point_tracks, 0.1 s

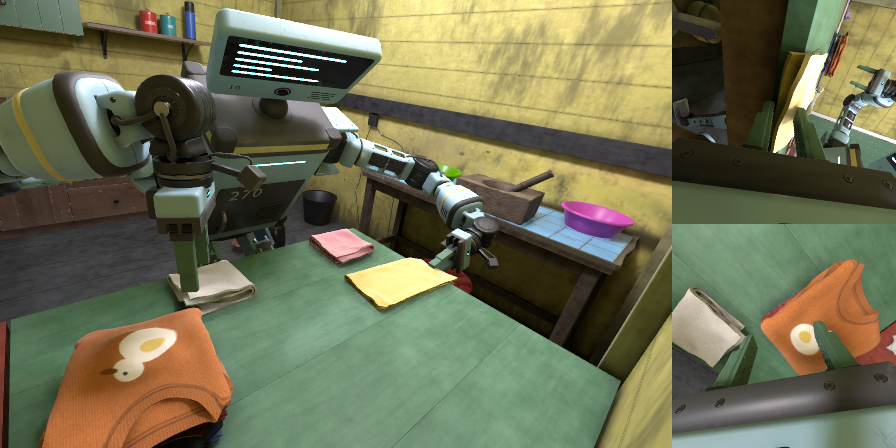R -193 61 451, -5 94 35, 19 35 -92, 67. L 256 117 852, -80 44 -41, -16 -81 -57, 25. Base. Camera 1203, 12 -91 -41
0: (186.0, 182.1, 0.409)
1: (201.1, 253.5, 0.491)
2: (187.9, 283.6, 0.411)
10: (462.3, 246.2, 0.902)
11: (433.2, 261.6, 0.840)
12: (433.0, 274.1, 0.865)
base: (0.000, 0.000, 0.000)

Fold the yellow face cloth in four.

10: (461.9, 247.6, 0.904)
11: (433.2, 261.0, 0.839)
12: (432.5, 275.0, 0.866)
